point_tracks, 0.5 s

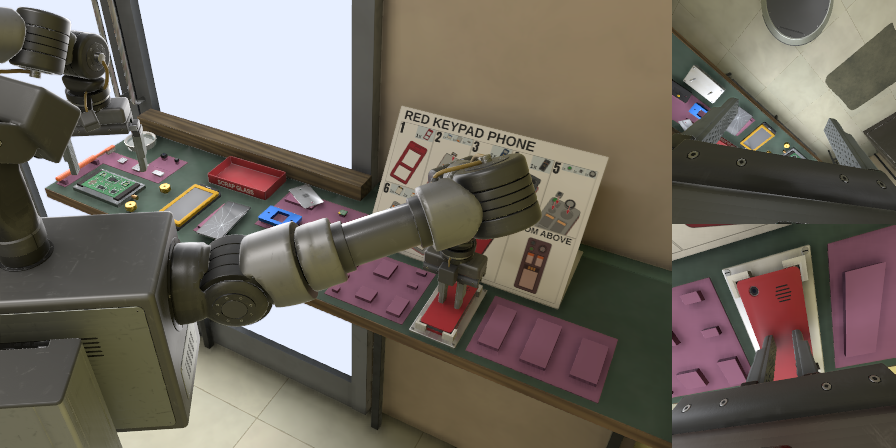R 230 150 1281, 3 79 62, 86 30 -41, 22. L -405 -105 1142, 2 79 61, -100 5 -4, 110. Base. Camera 941, -1 -79 -61
0: (455.2, 252.5, 1.207)
1: (440.0, 294.3, 1.290)
2: (459.7, 301.6, 1.273)
10: (90.7, 103.3, 1.068)
11: (70.7, 166.0, 1.139)
12: (144.5, 162.4, 1.144)
base: (0.000, 0.000, 0.000)

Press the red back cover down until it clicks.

0: (458.7, 230.5, 1.178)
1: (432.9, 271.6, 1.268)
2: (472.4, 285.8, 1.235)
10: (94.5, 102.2, 1.071)
11: (74.0, 164.8, 1.142)
12: (147.7, 161.4, 1.147)
base: (0.000, 0.000, 0.001)
